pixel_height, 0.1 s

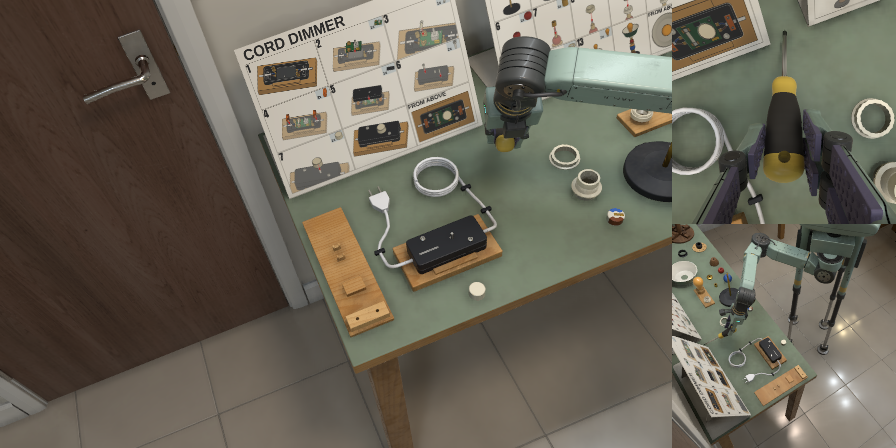R 172 860 787, 1 93 36, 100 0 -2, 31. Base. Camera 966, -12 80 58, 99 15 0

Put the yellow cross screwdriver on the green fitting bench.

R503148082497500500469 B500500500
